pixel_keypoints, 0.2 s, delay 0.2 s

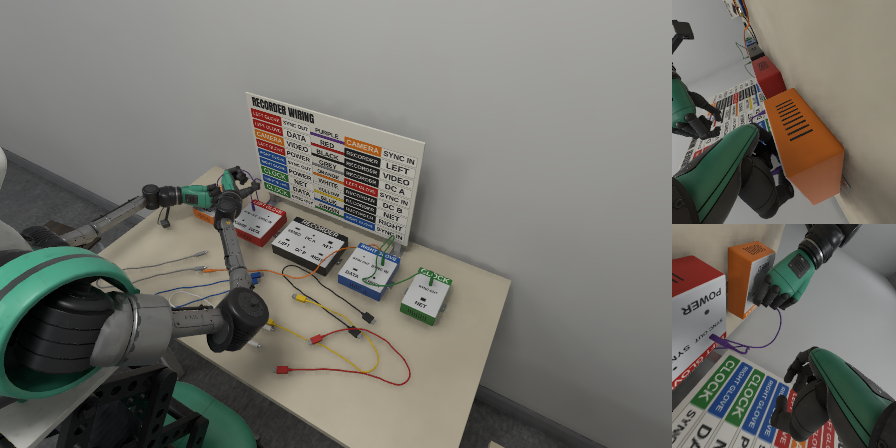R -255 -136 1180, 60 -44 68, -80 -42 43, 10, tips 17 29 107, 18 65 108, 7 44 74, -10 40 66, -22 40 59. L -394 -108 1334, 48 -38 79, -86 -35 36, 1, tips 16 -34 106, 18 -56 109, 7 -45 63, -10 -43 56, -22 -42 51. Base. Camera 917, -1 -71 -70

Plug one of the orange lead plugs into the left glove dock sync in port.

R385454498421435497412427500t500499500i500500500m500500500r500500500l500500499 L349454436369438450377440450t501505500i499492499m500501507r500503505l500501503 B500500500
